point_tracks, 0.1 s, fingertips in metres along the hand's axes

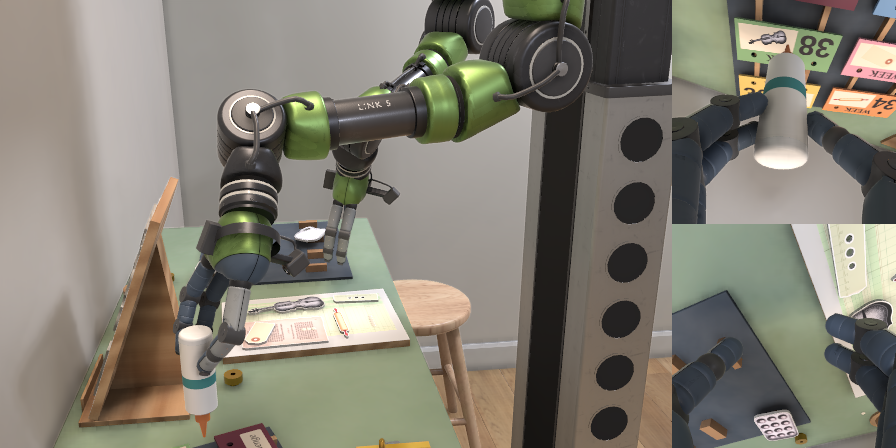R 6 41 1279, -17 94 31, -19 27 -94, 58, tips 0 -38 145, 12 37 147, -12 37 147. L -139 130 753, -36 93 11, 47 28 -84, 25, tips 0 22 145, 12 -19 147, -12 -21 146. Base. Camera 540, -2 -94 -33
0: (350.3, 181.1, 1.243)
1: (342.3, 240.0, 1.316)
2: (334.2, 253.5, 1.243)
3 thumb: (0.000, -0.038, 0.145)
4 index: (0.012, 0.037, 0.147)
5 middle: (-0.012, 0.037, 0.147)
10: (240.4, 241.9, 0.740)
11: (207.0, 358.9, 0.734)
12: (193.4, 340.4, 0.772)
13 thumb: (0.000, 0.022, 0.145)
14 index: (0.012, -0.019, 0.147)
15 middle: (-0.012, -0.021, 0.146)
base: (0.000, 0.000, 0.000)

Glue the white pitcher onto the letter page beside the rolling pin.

0: (348.2, 169.3, 1.301)
1: (334.2, 226.1, 1.371)
2: (316.6, 232.7, 1.301)
4 index: (0.012, 0.036, 0.146)
5 middle: (-0.012, 0.036, 0.147)
10: (240.1, 241.6, 0.740)
11: (204.5, 355.4, 0.741)
12: (195.4, 343.1, 0.766)
13 thumb: (0.000, 0.006, 0.139)
14 index: (0.012, -0.007, 0.142)
15 middle: (-0.012, -0.008, 0.142)
